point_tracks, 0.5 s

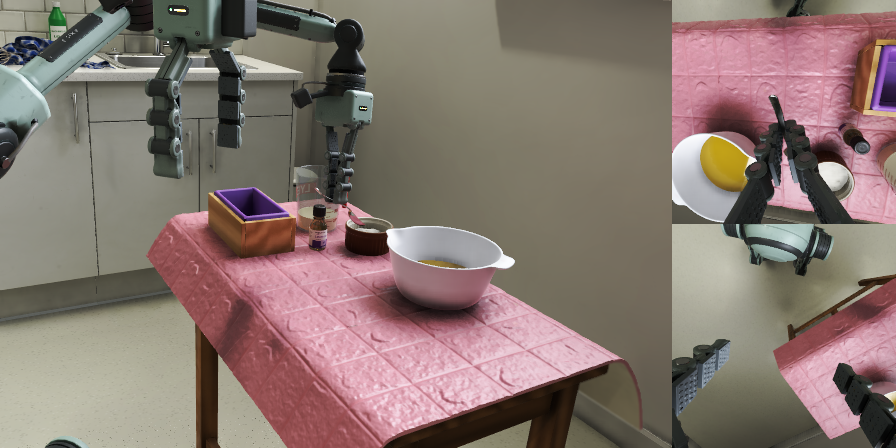R -128 -61 607, -7 94 34, 25 -31 92, 116. L 1 -52 1038, -8 99 14, -70 -16 70, 6. Camera 444, 7 -94 -34
0: (200.3, 28.0, 0.567)
1: (165.7, 176.9, 0.545)
2: (229.8, 145.0, 0.670)
10: (341.9, 116.6, 1.021)
11: (330.1, 190.1, 1.047)
12: (341.2, 192.1, 1.029)

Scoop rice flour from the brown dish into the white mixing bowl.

0: (200.4, 28.2, 0.567)
1: (165.7, 177.1, 0.545)
2: (229.8, 145.3, 0.669)
10: (359.2, 117.5, 1.109)
11: (350.8, 186.4, 1.114)
12: (361.6, 186.7, 1.107)
